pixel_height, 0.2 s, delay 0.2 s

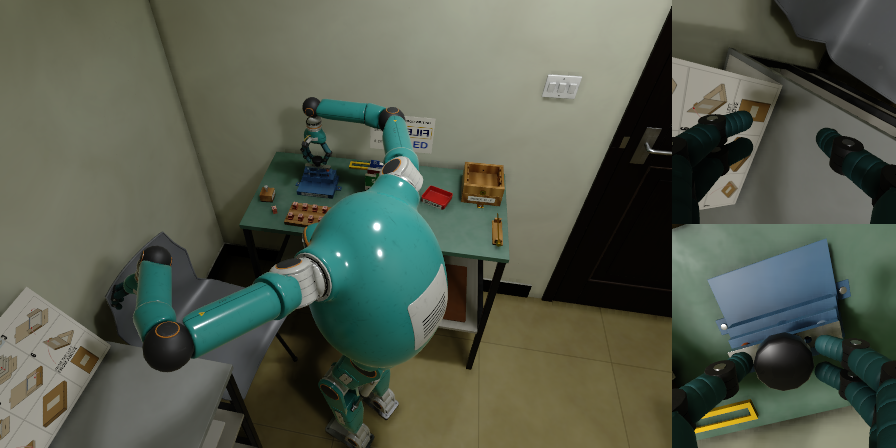R -123 1127 1503, 1 100 0, -89 0 45, 47, tips 0 -33 145, 12 31 146, -12 31 146. L -601 1035 755, -55 83 6, 83 54 15, 48, tips 0 33 145, 12 -32 147, -12 -32 147. Base. Camera 1257, -3 70 71, 100 4 0

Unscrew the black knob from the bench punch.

R316158130500601501500t500500500i500500500m500500500 L132303223500500500501t500500500i500500500m500500500 B500500500
